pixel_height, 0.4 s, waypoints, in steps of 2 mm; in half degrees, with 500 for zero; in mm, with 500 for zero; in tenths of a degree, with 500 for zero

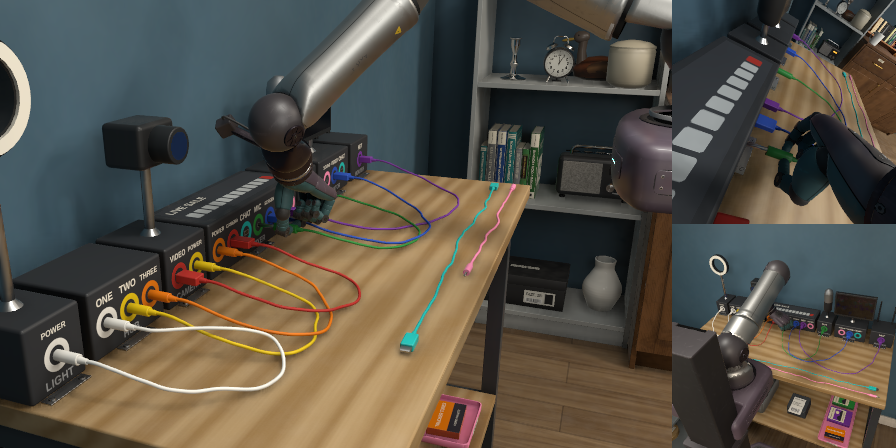R -69 367 1036, -16 98 9, 49 0 87, 2, tips 16 34 106, 18 57 109, 7 46 62, -11 44 55, -22 42 50. Base. Camera 1196, 0 32 95, 100 0 0

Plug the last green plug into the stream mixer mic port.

R288233415500500500498t501511494i503488493m500499501r501500500l501499501 B500500500
